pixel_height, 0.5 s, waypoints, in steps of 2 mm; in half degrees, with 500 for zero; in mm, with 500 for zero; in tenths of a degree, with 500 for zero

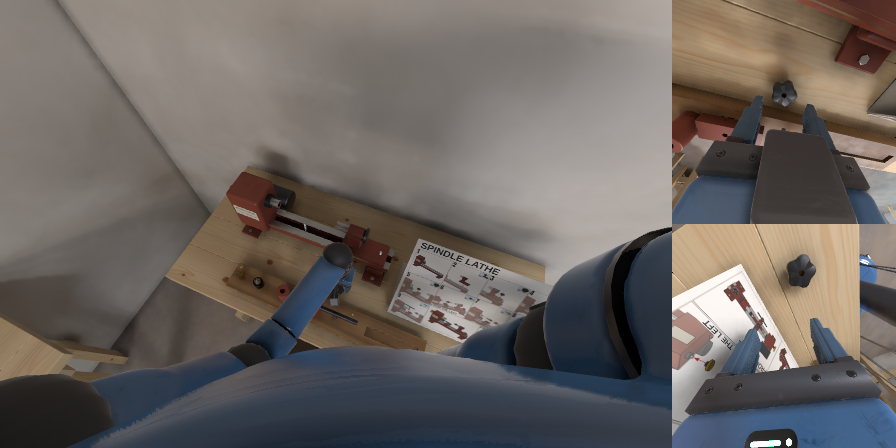R 467 861 71, -14 99 -5, -58 -12 -81, 70. L 5 883 287, 0 100 0, 96 0 -29, 58. Base. Camera 1718, 0 86 50, 100 0 0

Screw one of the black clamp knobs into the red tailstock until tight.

R498360420499500505500 L336284417 B500500500
